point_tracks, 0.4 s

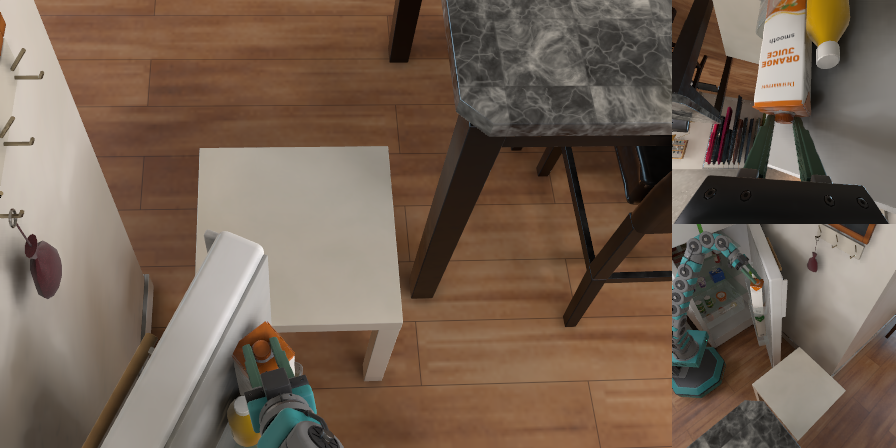R -102 175 1134, -28 -44 85, -95 25 -18, 27. Camera 2118, 5 -45 -89
0: (280.0, 404.0, 1.031)
1: (277.2, 344.9, 1.138)
2: (244.7, 354.2, 1.130)

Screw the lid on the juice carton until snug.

0: (273.3, 404.7, 1.030)
1: (268.9, 347.0, 1.136)
2: (254.6, 349.6, 1.133)
